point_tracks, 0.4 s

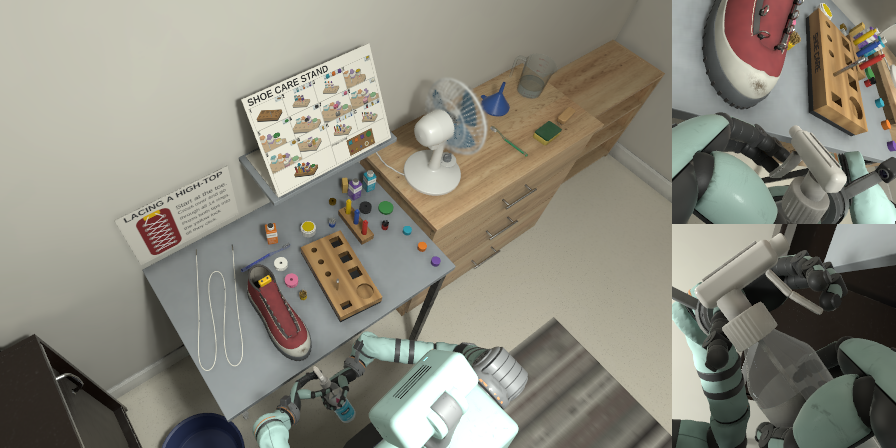R -1 491 1386, 0 60 -80, -92 31 23, 12, tips 13 27 103, 18 58 105, 4 46 103. L -35 431 1392, 92 -25 29, 36 29 -89, 62, tips 13 -2 105, 18 -77 105, 4 -76 105. Base. Camera 1505, 3 -55 -83
0: (334.5, 367.3, 1.482)
1: (340.0, 402.6, 1.382)
2: (329.1, 405.3, 1.389)
3: (0.013, 0.027, 0.103)
4: (0.018, 0.058, 0.105)
5: (0.004, 0.046, 0.103)
10: (280.0, 396.5, 1.356)
11: (327.3, 390.1, 1.355)
12: (317.1, 373.0, 1.428)
13: (0.013, -0.002, 0.105)
14: (0.018, -0.077, 0.105)
15: (0.004, -0.076, 0.105)
base: (0.000, 0.000, 0.000)

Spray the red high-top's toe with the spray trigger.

0: (334.4, 367.3, 1.482)
1: (337.9, 403.1, 1.383)
2: (330.9, 404.8, 1.388)
3: (0.016, 0.047, 0.095)
4: (0.018, 0.056, 0.104)
5: (0.005, 0.033, 0.097)
10: (280.4, 396.4, 1.356)
11: (327.5, 389.6, 1.357)
12: (317.7, 373.2, 1.427)
13: (0.013, -0.004, 0.105)
14: (0.018, -0.074, 0.105)
15: (0.004, -0.073, 0.105)
